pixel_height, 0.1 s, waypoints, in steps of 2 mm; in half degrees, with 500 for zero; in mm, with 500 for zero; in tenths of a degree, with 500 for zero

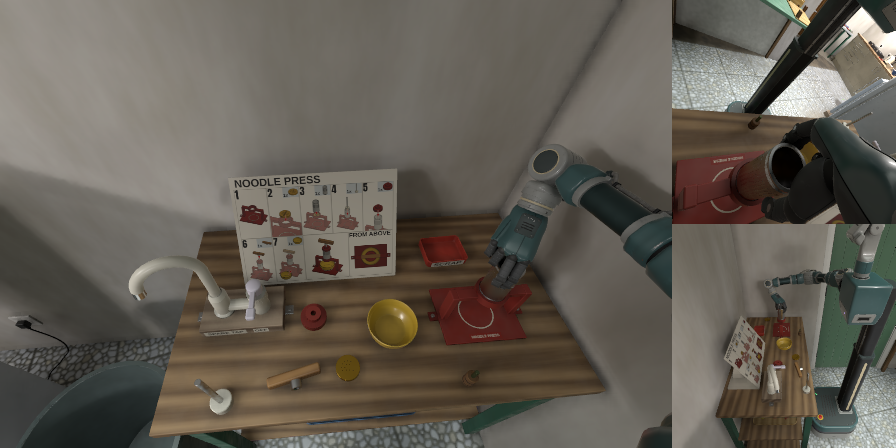R 354 541 350, -2 100 0, -56 -1 -83, 59, tips 15 9 125, 24 83 125, 7 83 126, -9 40 66, -21 39 60. Base. Camera 1543, 0 75 66, 100 0 0

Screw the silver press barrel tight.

R505270500500477498489t500505500i500494500m500494500r500500499l501500500 B500500500
